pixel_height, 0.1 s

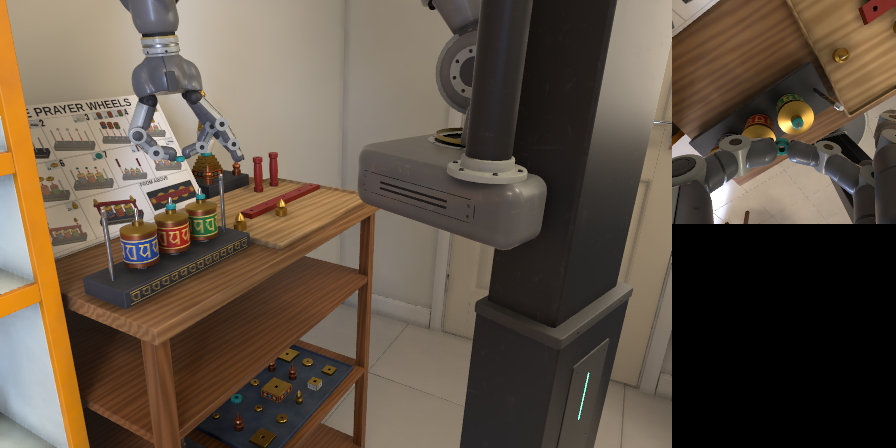R -276 201 901, 8 100 4, 91 -9 41, 8, tips 0 -18 159, 30 102 174, 0 13 161, -30 95 176. Base. Camera 396, 1 34 94, 100 -2 0

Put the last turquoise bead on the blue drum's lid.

R159170183499502501492t500505498i500507495m500492496r500500500
